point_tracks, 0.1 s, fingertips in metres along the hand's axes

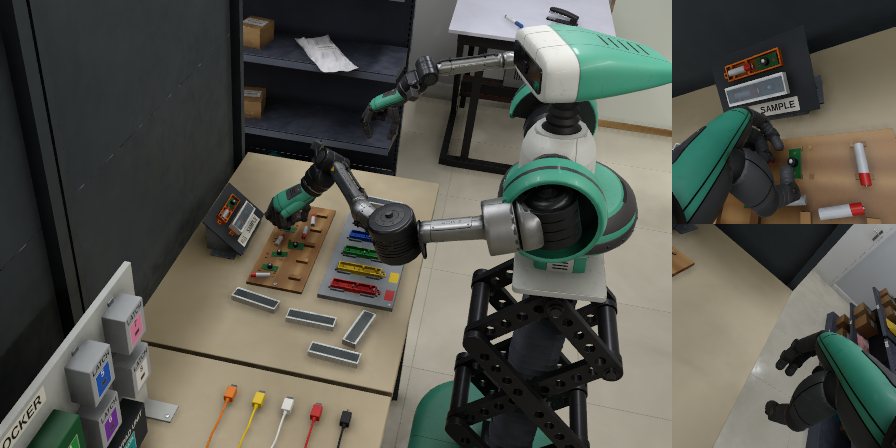R 121 -248 2087, -5 82 57, -97 -18 16, 40, tips 15 20 125, 24 75 126, 7 75 125, -10 41 66, -21 39 60. L -117 1 1864, -2 71 70, 98 -12 15, 10, tips 18 -29 106, 17 -65 108, 7 -43 74, -10 -40 66, -21 -39 59. Base. Camera 1946, 6 -82 -57
0: (382.9, 92.9, 2.018)
1: (389.7, 134.6, 2.082)
2: (368.5, 131.2, 2.092)
3 thumb: (0.015, 0.020, 0.125)
4 index: (0.024, 0.075, 0.126)
5 middle: (0.007, 0.075, 0.125)
6 ring: (-0.010, 0.041, 0.066)
7 little: (-0.021, 0.039, 0.060)
10: (286.1, 187.2, 1.780)
11: (293.4, 222.8, 1.867)
12: (281.4, 224.3, 1.862)
13 thumb: (0.018, -0.029, 0.106)
14 index: (0.017, -0.065, 0.108)
15 middle: (0.007, -0.043, 0.074)
16 ring: (-0.010, -0.040, 0.066)
17 little: (-0.021, -0.039, 0.059)
base: (0.000, 0.000, 0.000)

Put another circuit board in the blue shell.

0: (383.0, 93.0, 2.018)
1: (389.7, 134.7, 2.082)
2: (368.5, 131.3, 2.091)
4 index: (0.024, 0.074, 0.126)
5 middle: (0.007, 0.074, 0.126)
10: (286.2, 187.6, 1.781)
11: (293.4, 223.3, 1.867)
12: (281.3, 224.7, 1.863)
14 index: (0.018, -0.065, 0.108)
16 ring: (-0.010, -0.040, 0.065)
17 little: (-0.022, -0.039, 0.059)
